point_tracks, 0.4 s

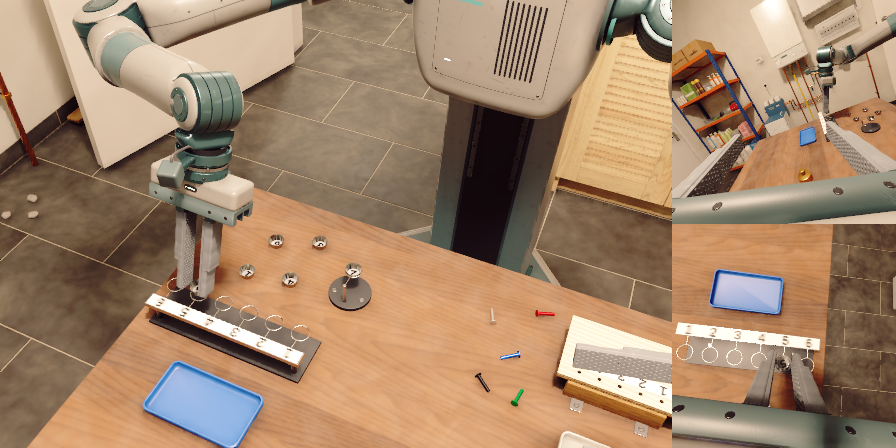R -194 80 929, -15 88 46, -89 -32 32, 24. L 228 162 603, -96 -13 23, 26 -45 86, 128. Camera 785, -1 -70 -71
0: (199.5, 203.3, 0.874)
1: (207.8, 286.4, 0.922)
2: (181.4, 275.4, 0.936)
10: (737.9, 430.2, 0.576)
11: (585.6, 353.3, 0.667)
12: (595.7, 466.2, 0.540)

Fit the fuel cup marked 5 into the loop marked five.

0: (200.9, 210.5, 0.884)
1: (207.5, 291.8, 0.932)
2: (184.3, 282.1, 0.944)
10: (737.6, 430.2, 0.576)
11: (585.3, 353.4, 0.667)
12: (595.4, 466.1, 0.540)
